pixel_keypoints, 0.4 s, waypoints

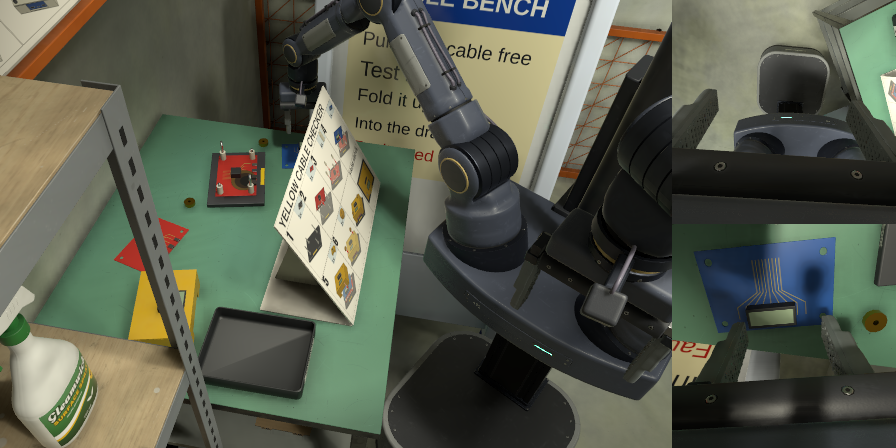R -81 -241 1436, -3 67 74, -100 3 -7, 62. L 235 104 561, -4 67 74, -75 -51 42, 110. Base. Camera 987, 4 -67 -74

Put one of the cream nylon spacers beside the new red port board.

R409328432424390435403391437 L786541500678601500801718500 B500500500
